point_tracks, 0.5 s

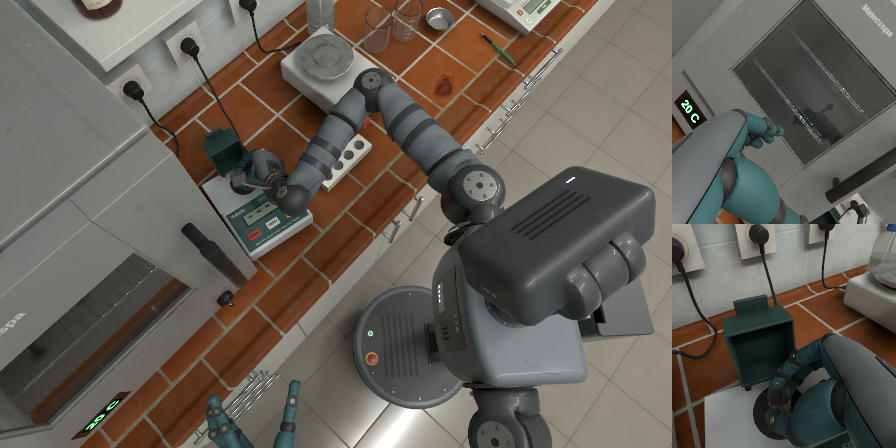R -210 -106 966, -63 21 75, 4 -95 30, 18, tips 15 28 124, 24 61 125, 6 62 125, -10 43 56, -22 42 51. L -119 252 626, -19 -92 33, 98 -15 12, 96, tips 15 12 123, 21 -106 124, 4 -106 125, -13 -107 122, -28 -104 102. Camera 958, 1 -33 -94
0: (269.1, 158.6, 0.876)
1: (241.0, 183.8, 0.960)
2: (242.7, 168.1, 0.972)
3: (0.015, 0.028, 0.124)
4: (0.024, 0.061, 0.125)
5: (0.006, 0.062, 0.125)
6: (-0.010, 0.043, 0.056)
7: (-0.022, 0.042, 0.051)
10: (264.5, 488.5, 0.586)
11: (293.2, 387.7, 0.633)
12: (213.6, 403.7, 0.619)
13: (0.015, 0.012, 0.123)
14: (0.021, -0.106, 0.124)
15: (0.004, -0.106, 0.125)
16: (-0.013, -0.107, 0.122)
17: (-0.028, -0.104, 0.102)

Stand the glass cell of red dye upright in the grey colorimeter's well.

0: (269.2, 158.6, 0.876)
1: (240.9, 185.6, 0.959)
2: (243.0, 166.5, 0.973)
3: (0.015, 0.023, 0.125)
4: (0.023, 0.068, 0.125)
5: (0.006, 0.068, 0.125)
10: (264.6, 488.4, 0.586)
11: (293.2, 387.7, 0.633)
12: (213.6, 403.7, 0.619)
